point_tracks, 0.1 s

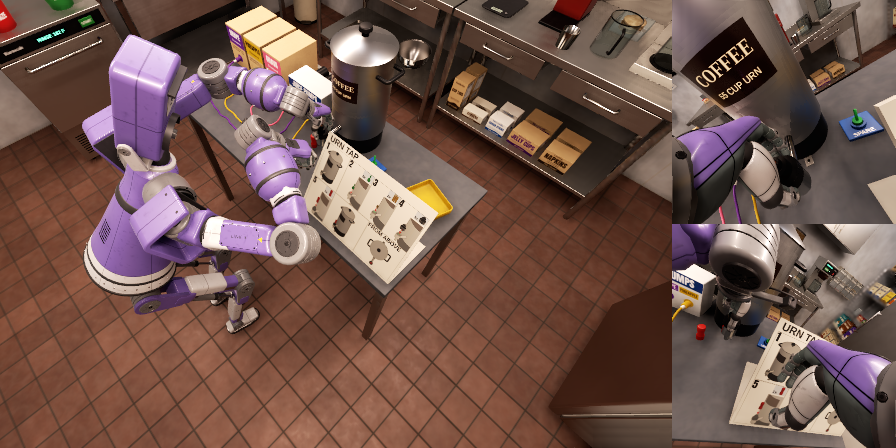R -112 -170 1015, 0 50 87, 91 -36 21, 38, tips 15 20 124, 24 73 125, 7 73 125, -10 41 66. L -49 -328 1196, 0 49 87, -59 70 -40, 44, tips 15 -16 124, 24 -75 125, 6 -75 125, -10 -41 57. Base. Camera 1872, 0 -50 -87
0: (293.7, 137.7, 0.911)
1: (288.8, 169.6, 1.009)
2: (306.8, 163.2, 1.021)
3: (0.015, 0.020, 0.124)
4: (0.024, 0.073, 0.125)
5: (0.007, 0.073, 0.125)
6: (-0.010, 0.041, 0.066)
10: (319.7, 103.4, 1.092)
11: (315.6, 135.9, 1.184)
12: (326.5, 125.2, 1.209)
13: (0.015, -0.016, 0.124)
14: (0.024, -0.075, 0.125)
15: (0.006, -0.075, 0.125)
16: (-0.010, -0.041, 0.057)
base: (0.000, 0.000, 0.000)

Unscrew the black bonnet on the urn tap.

0: (293.7, 137.6, 0.912)
1: (288.8, 169.5, 1.009)
2: (306.9, 163.1, 1.022)
4: (0.024, 0.074, 0.125)
10: (319.7, 103.4, 1.092)
11: (311.7, 134.0, 1.188)
12: (330.2, 127.5, 1.204)
13: (0.015, -0.013, 0.124)
14: (0.024, -0.079, 0.125)
15: (0.006, -0.080, 0.125)
16: (-0.010, -0.040, 0.061)
